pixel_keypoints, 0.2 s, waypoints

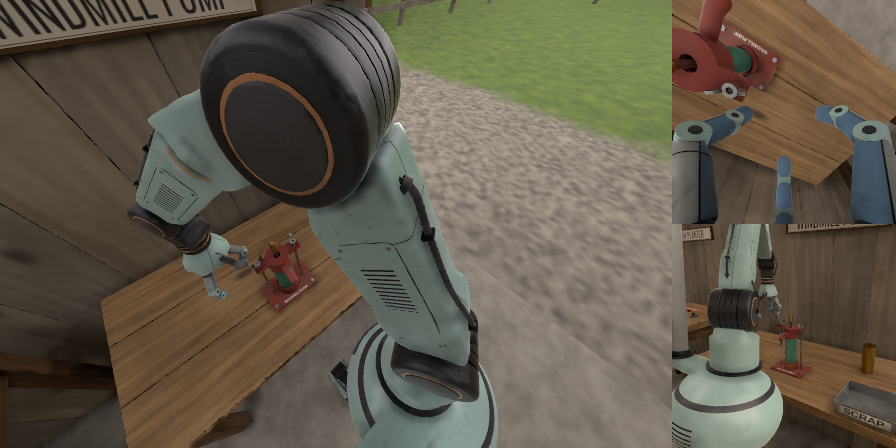R -282 129 571, -1 61 80, -77 50 -39, 80, tips 0 -48 147, 42 24 147, -42 24 147. Base. Camera 796, 0 -61 -79

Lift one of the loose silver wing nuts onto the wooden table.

R365532473402556471371583485t500509500i490494500m510494500 B500500500
